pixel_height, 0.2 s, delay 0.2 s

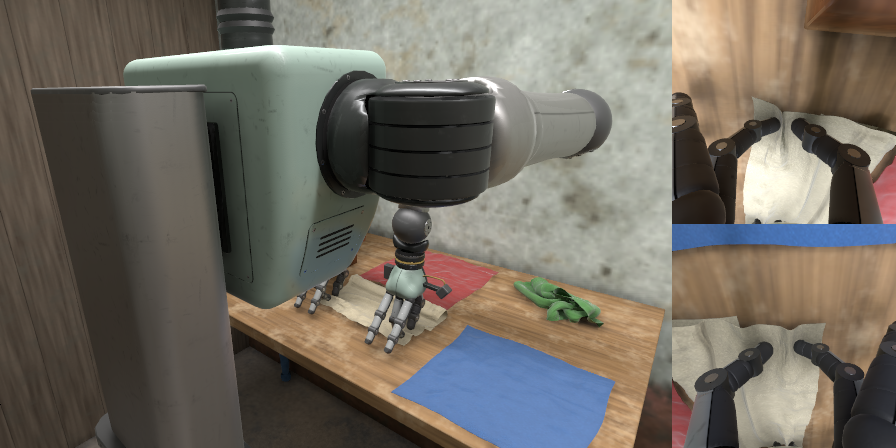R 139 502 785, -2 100 -1, -65 -2 -76, 21, tips 0 -21 144, 23 101 130, 0 18 146, -23 102 130. L -23 503 943, -1 100 0, 65 1 76, 10, tips 0 17 143, 23 -93 137, 0 -11 144, -23 -94 137. Base. Camera 520, -1 32 95, 100 2 0

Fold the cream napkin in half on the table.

R405328015499500500479t500508499i500489509m500487497r500491507 L330294014499500501502t500500501i500499500m500498502r500504501 B500500500
